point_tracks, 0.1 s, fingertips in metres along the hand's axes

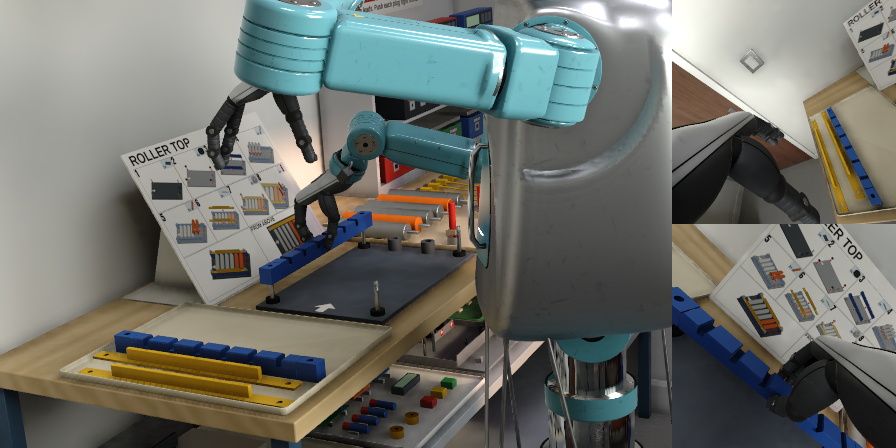R -31 31 2018, 7 96 26, -87 -7 50, 19, tips 15 29 124, 21 62 126, 4 63 125. L -92 -89 1457, 8 96 26, 98 -3 -17, 96, tips 15 12 123, 21 -106 124, 4 -106 125. Base. Camera 623, -8 -96 -26
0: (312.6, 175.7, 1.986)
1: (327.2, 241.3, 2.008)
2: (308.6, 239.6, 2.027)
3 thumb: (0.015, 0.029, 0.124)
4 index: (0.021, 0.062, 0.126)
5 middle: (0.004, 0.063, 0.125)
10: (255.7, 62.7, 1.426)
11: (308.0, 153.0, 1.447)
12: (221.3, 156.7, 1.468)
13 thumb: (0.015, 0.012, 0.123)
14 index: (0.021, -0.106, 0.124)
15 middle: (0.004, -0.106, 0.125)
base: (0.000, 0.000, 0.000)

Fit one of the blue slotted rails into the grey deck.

0: (312.5, 176.7, 1.987)
1: (323.5, 242.0, 2.013)
2: (312.1, 240.9, 2.025)
3 thumb: (0.017, 0.045, 0.119)
4 index: (0.020, 0.051, 0.122)
5 middle: (0.004, 0.058, 0.123)
10: (255.8, 62.6, 1.426)
11: (308.2, 153.0, 1.447)
12: (221.4, 156.7, 1.467)
